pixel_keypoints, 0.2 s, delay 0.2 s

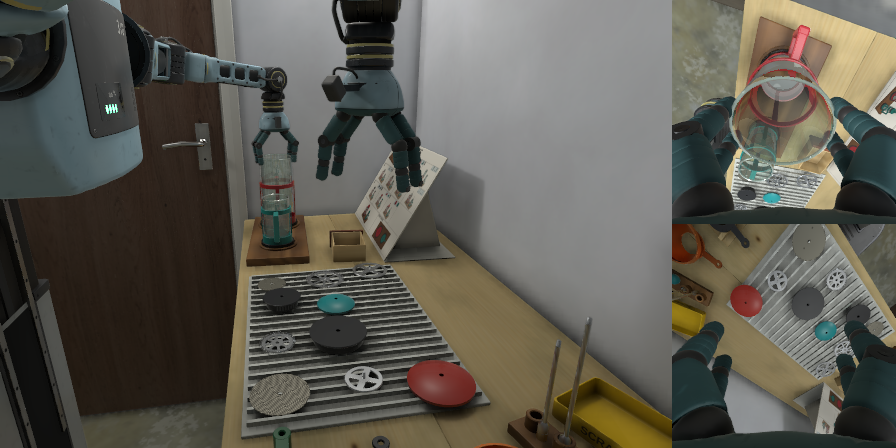R 43 -68 579, 0 95 32, -82 -18 54, 110, tips 19 -63 131, 19 63 131, -19 63 131, -19 -63 131. L -177 -195 1258, 1 95 32, 91 -14 39, 81, tips 19 47 131, 19 -49 131, -19 -50 131, -19 48 131. Base. Camera 1201, -1 -95 -32

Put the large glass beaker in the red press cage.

R532286502573433504493416499i500500500m500500500r500500500 L438359510454418507426422512t500471497i502547491m502547491r502454491 B500500500
